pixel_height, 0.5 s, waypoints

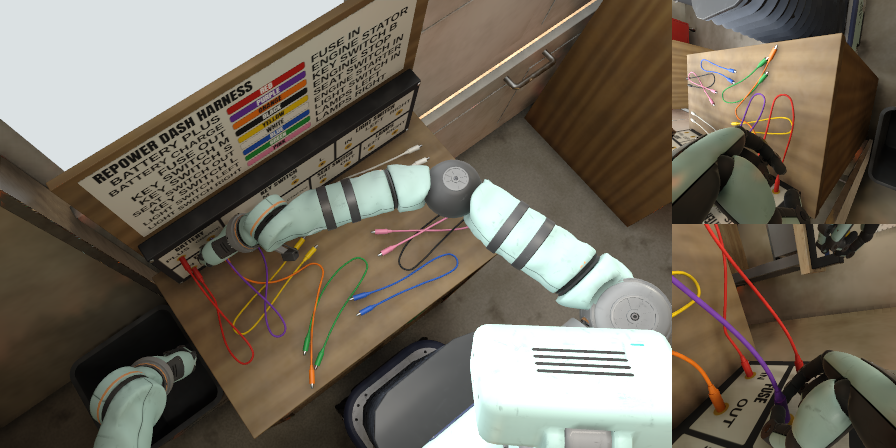R -229 954 268, -31 85 43, -80 0 -60, 1, tips 17 30 89, 15 48 92, 6 38 52. L -293 908 59, -58 76 28, -80 -50 -33, 10, tips 15 -23 90, 15 -56 91, 5 -36 62. Base. Camera 1075, 0 95 31, 100 0 0

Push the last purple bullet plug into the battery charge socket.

R213239119500501500499t499515492i504483488m500500500 L161356166500500500501t500500500i500500500m500500500
